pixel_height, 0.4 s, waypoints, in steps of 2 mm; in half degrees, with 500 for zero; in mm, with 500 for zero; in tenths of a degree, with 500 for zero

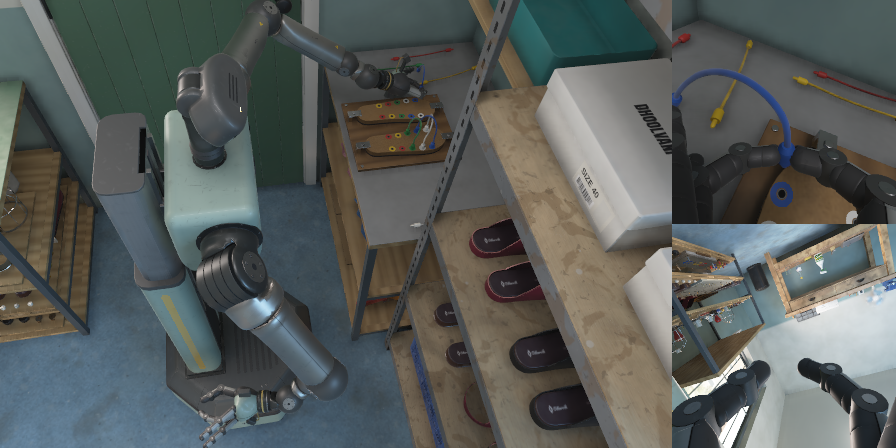R -296 1523 369, -99 7 -8, 5 -30 -95, 22, tips 0 -21 145, 23 103 129, 0 19 147, -23 103 129. L 338 1237 1338, 84 45 31, 42 -17 -89, 6, tips 0 14 129, 23 -88 141, 0 -10 132, -23 -77 145. Base. Camera 2089, 4 84 54, 100 -4 0

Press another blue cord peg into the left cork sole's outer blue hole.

R204405283500500500500t500500500i500500500m500500500r500500500 L421088426500500500494t500488492i500501500m500521485r500504501 B500500500
